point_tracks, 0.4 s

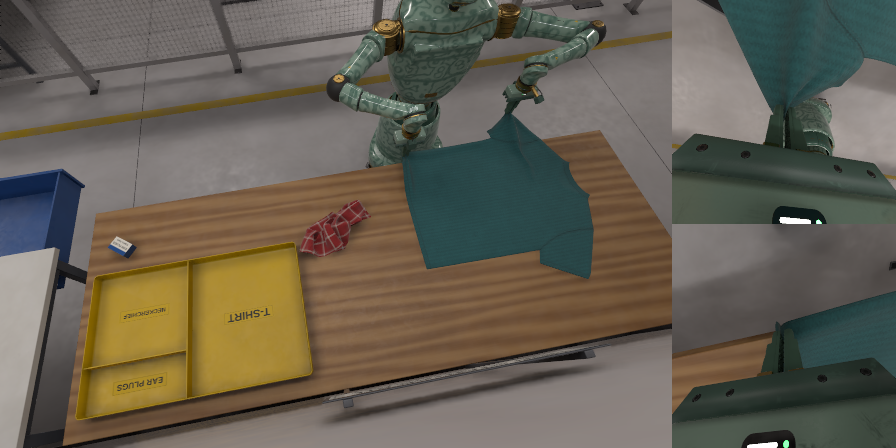R 279 -286 1334, 4 42 90, 98 -17 4, 4. L 720 -474 1380, 1 42 91, -98 17 -6, 5. Base. Camera 1137, -3 -42 -91
0: (409.2, 131.9, 1.226)
1: (401.5, 152.5, 1.334)
2: (407.2, 151.5, 1.335)
10: (522.6, 86.0, 1.271)
11: (505.4, 109.4, 1.379)
12: (511.0, 108.5, 1.381)
base: (0.000, 0.000, 0.000)

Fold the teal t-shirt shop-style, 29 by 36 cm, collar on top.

0: (410.6, 131.0, 1.204)
1: (403.1, 151.9, 1.313)
2: (408.0, 151.0, 1.313)
10: (532.0, 81.1, 1.216)
11: (513.1, 105.8, 1.325)
12: (519.5, 104.9, 1.326)
